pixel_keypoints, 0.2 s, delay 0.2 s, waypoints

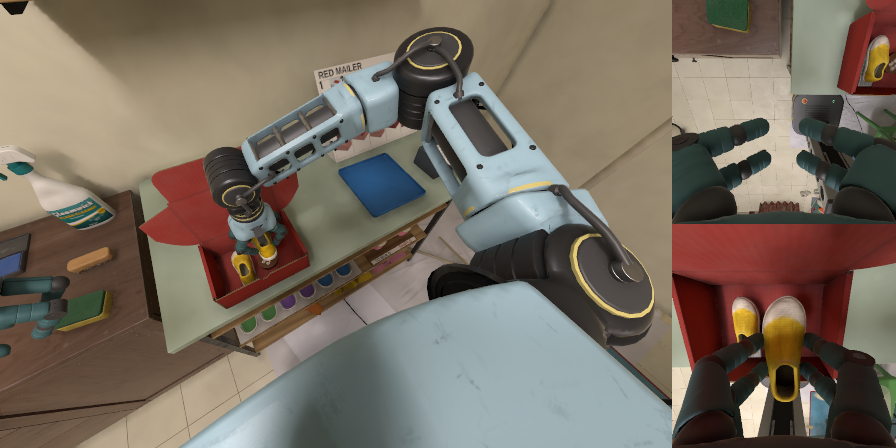R -172 37 521, -9 47 88, 86 -41 31, 35, tips 19 -26 130, 19 26 131, -19 25 131, -19 -24 131. L -396 140 297, -3 57 82, 85 -42 31, 25, tips 19 20 110, 19 -20 109, -19 -20 109, -19 20 109. Base. Head -32 56. Camera 580, 3 -57 -82

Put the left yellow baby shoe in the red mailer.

R416492545419534540436523531t499514496i500477491m500478492r500521492 L101620500221643498183668503i500500500m500500500r500500500 B500500500 E501500
